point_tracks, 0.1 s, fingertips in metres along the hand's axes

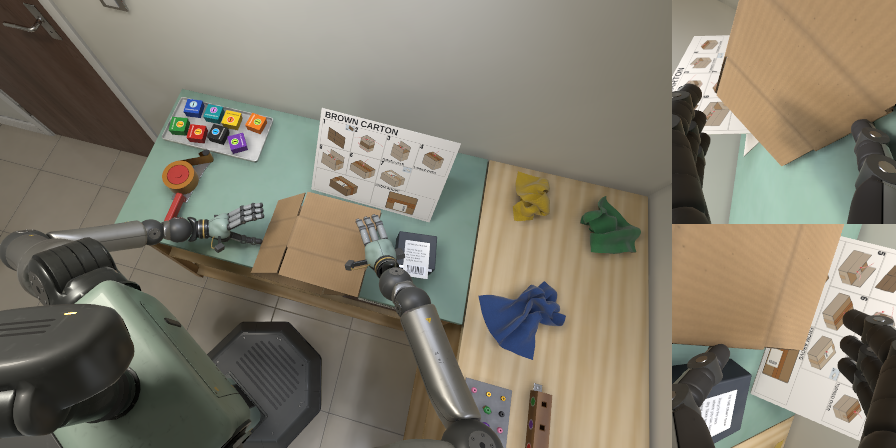R 97 40 1087, -17 -42 89, -21 -87 -45, 95, tips 0 -57 145, 23 56 147, 0 56 147, -23 56 147. L -248 10 1218, 96 -3 27, -18 68 71, 126, tips 0 69 147, 23 -74 147, 0 -74 147, -23 -74 147. Base. Camera 1224, 0 -35 -94
0: (381.1, 258.5, 0.980)
1: (372.7, 254.0, 1.113)
2: (365.8, 219.3, 1.061)
3 thumb: (0.000, -0.057, 0.145)
4 index: (0.023, 0.056, 0.147)
5 middle: (0.000, 0.056, 0.147)
6 ring: (-0.023, 0.056, 0.147)
10: (216.9, 227.6, 1.186)
11: (255.9, 241.2, 1.270)
12: (257.4, 210.1, 1.166)
13 thumb: (0.000, 0.069, 0.147)
14 index: (0.023, -0.074, 0.147)
15 middle: (0.000, -0.074, 0.147)
16 ring: (-0.023, -0.074, 0.147)
base: (0.000, 0.000, 0.000)

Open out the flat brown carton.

0: (372.4, 283.6, 0.955)
1: (368.5, 263.6, 1.083)
2: (358.1, 235.7, 1.010)
3 thumb: (0.000, -0.057, 0.144)
4 index: (0.023, 0.055, 0.146)
5 middle: (0.000, 0.055, 0.146)
6 ring: (-0.023, 0.055, 0.146)
10: (219.6, 246.6, 1.174)
11: (261.4, 253.3, 1.254)
12: (256.8, 225.3, 1.141)
13 thumb: (0.000, 0.070, 0.147)
